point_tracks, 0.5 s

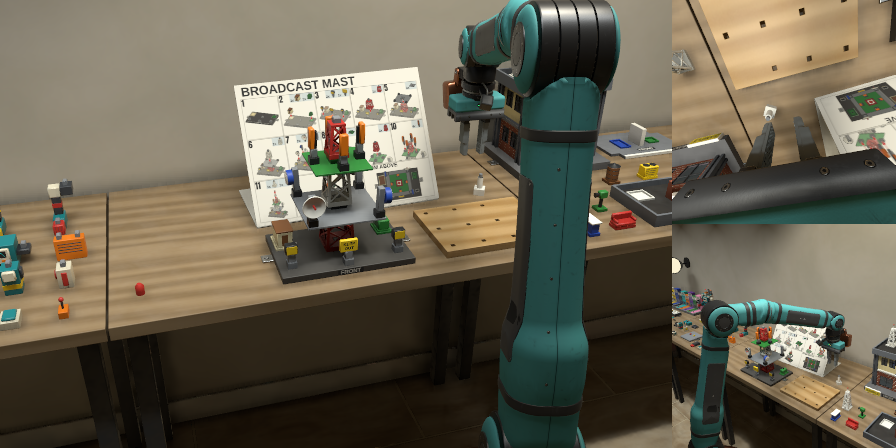R 299 -166 1526, 0 88 48, -97 12 -22, 28. Camera 707, 0 -88 -48
0: (476.3, 94.4, 1.469)
1: (481.1, 146.2, 1.532)
2: (460.9, 148.3, 1.521)

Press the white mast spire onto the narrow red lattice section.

0: (487.2, 113.1, 1.508)
1: (491.6, 162.7, 1.571)
2: (472.1, 165.0, 1.560)
